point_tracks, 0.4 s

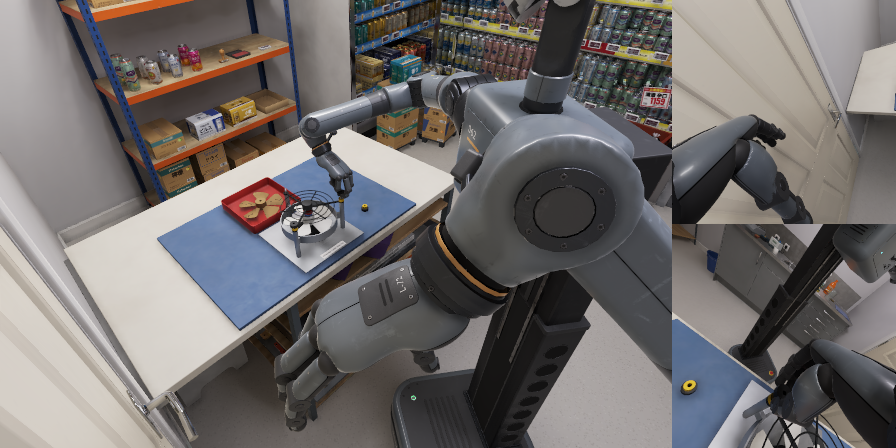R 19 -108 1310, 6 76 64, 69 43 -58, 16, tips 17 29 123, 25 60 125, 6 63 125, -14 43 56. L 24 129 357, 5 76 65, 99 -12 6, 96, tips 17 13 122, 29 -106 123, 6 -107 125, -18 -107 121. Base. Camera 946, -5 -76 -65
0: (338.7, 157.6, 1.233)
1: (336.9, 187.6, 1.320)
2: (344.7, 191.9, 1.299)
3: (0.017, 0.029, 0.123)
4: (0.025, 0.060, 0.125)
5: (0.006, 0.063, 0.125)
6: (-0.014, 0.043, 0.056)
10: (360.2, 277.6, 0.279)
11: (426.0, 359.5, 0.361)
12: (296.4, 378.2, 0.353)
13: (0.017, 0.013, 0.122)
14: (0.029, -0.106, 0.123)
15: (0.006, -0.107, 0.125)
16: (-0.018, -0.107, 0.121)
base: (0.000, 0.000, 0.000)

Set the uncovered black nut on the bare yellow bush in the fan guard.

0: (338.7, 160.3, 1.239)
1: (338.4, 190.8, 1.323)
2: (343.0, 193.4, 1.310)
3: (0.018, 0.041, 0.120)
4: (0.024, 0.055, 0.123)
5: (0.006, 0.057, 0.122)
6: (-0.013, 0.042, 0.057)
10: (360.2, 277.7, 0.279)
11: (425.9, 359.6, 0.361)
12: (296.3, 378.3, 0.353)
